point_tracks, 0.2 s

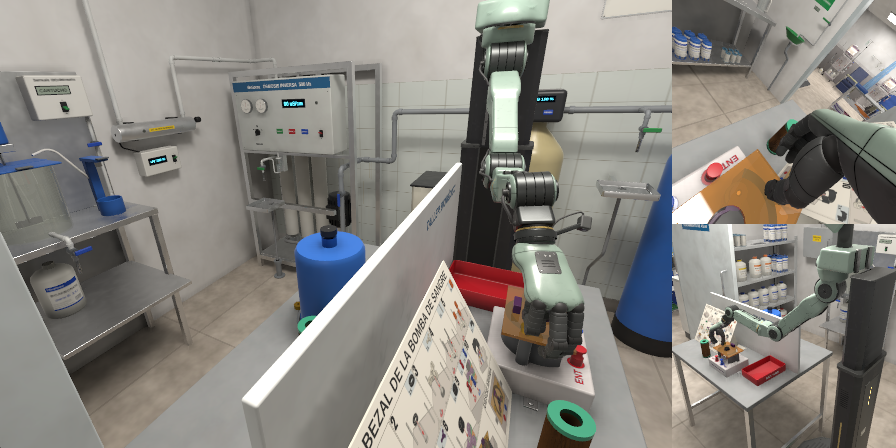R 371 200 585, 5 92 39, -16 39 -91, 41, tips 23 24 149, 31 83 150, 8 83 150, -13 49 80. Base. Camera 576, -5 -92 -38
0: (559.2, 277.6, 0.539)
1: (537.7, 324.4, 0.613)
2: (552.1, 348.3, 0.558)
3: (0.023, 0.024, 0.149)
4: (0.031, 0.083, 0.150)
5: (0.008, 0.083, 0.150)
6: (-0.013, 0.049, 0.080)
base: (0.000, 0.000, 0.000)

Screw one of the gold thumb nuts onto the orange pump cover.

0: (555.2, 281.8, 0.529)
1: (534.9, 330.7, 0.598)
2: (547.2, 351.9, 0.551)
3: (0.021, 0.032, 0.147)
6: (-0.013, 0.049, 0.079)
